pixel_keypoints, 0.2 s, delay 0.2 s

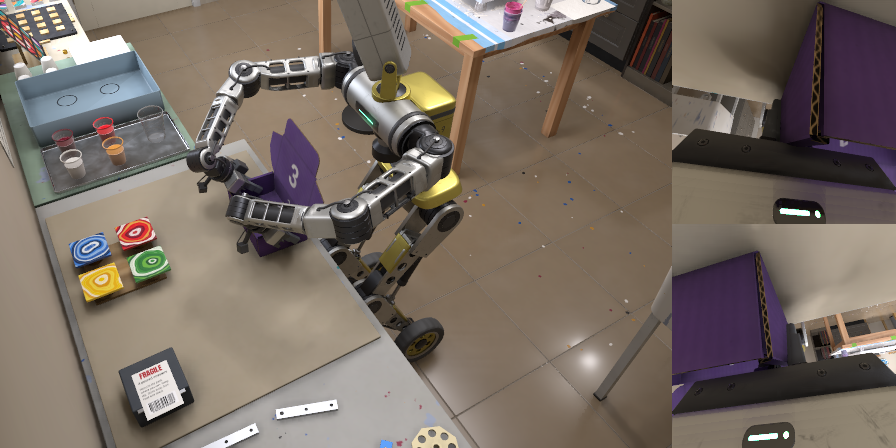R -230 -107 1692, 60 30 75, -45 -65 61, 9. L -115 35 1568, 56 33 76, -46 -64 61, 10. Base. Camera 1196, 0 -69 -72

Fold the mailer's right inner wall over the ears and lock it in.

R389421501421447502418441498 L428506509454515511462531506 B500500500
